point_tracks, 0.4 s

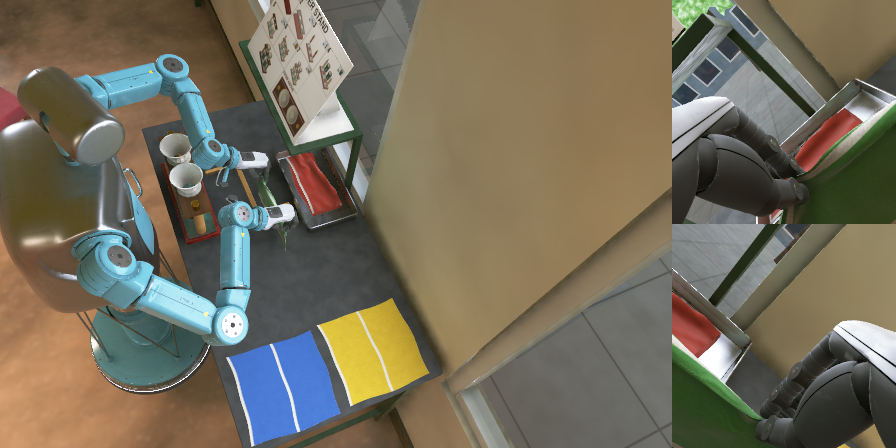R -141 4 1535, 14 41 90, 91 -41 4, 0, tips 14 28 124, 20 41 122, 5 40 122. L -223 -145 1612, 14 40 90, -91 41 -4, 0, tips 16 -38 125, 22 -50 126, 4 -46 125. Base. Camera 1500, 10 -50 -86
0: (276.9, 206.7, 1.426)
1: (283.6, 225.9, 1.534)
2: (289.9, 223.1, 1.535)
3: (0.014, 0.028, 0.124)
4: (0.020, 0.041, 0.122)
5: (0.005, 0.040, 0.122)
10: (251.4, 155.6, 1.503)
11: (259.5, 177.3, 1.611)
12: (265.5, 174.6, 1.612)
13: (0.016, -0.038, 0.125)
14: (0.022, -0.050, 0.126)
15: (0.004, -0.046, 0.125)
base: (0.000, 0.000, 0.000)

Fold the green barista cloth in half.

0: (277.0, 206.9, 1.426)
1: (283.7, 226.1, 1.534)
2: (290.0, 223.3, 1.535)
3: (0.018, 0.053, 0.115)
4: (0.018, 0.028, 0.115)
5: (0.005, 0.037, 0.120)
10: (251.7, 155.8, 1.503)
11: (259.8, 177.3, 1.611)
12: (265.8, 174.7, 1.612)
13: (0.019, -0.071, 0.111)
14: (0.019, -0.030, 0.116)
15: (0.005, -0.036, 0.120)
base: (-0.025, -0.112, -0.003)
